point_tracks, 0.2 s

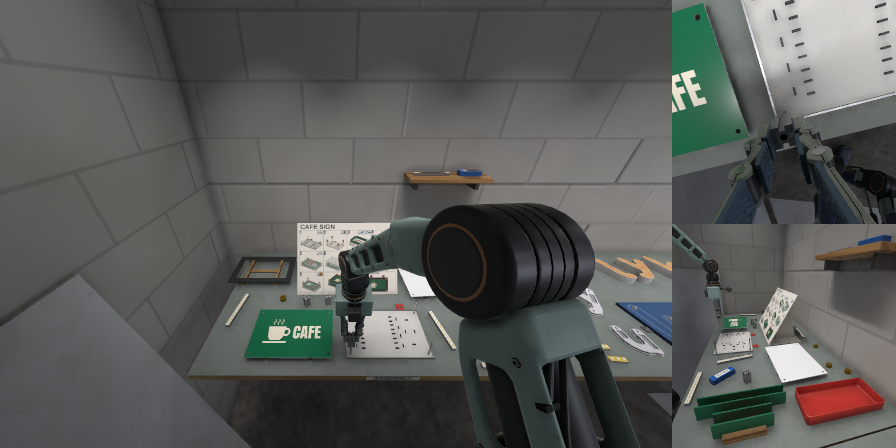R 47 330 671, 0 86 52, 100 0 0, 21. Base. Head 37 29. Camera 721, 0 -87 -49
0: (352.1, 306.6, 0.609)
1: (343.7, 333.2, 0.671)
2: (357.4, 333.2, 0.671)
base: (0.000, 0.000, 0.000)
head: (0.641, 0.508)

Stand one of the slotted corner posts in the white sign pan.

0: (352.1, 309.3, 0.614)
1: (347.3, 335.4, 0.676)
2: (353.9, 335.5, 0.676)
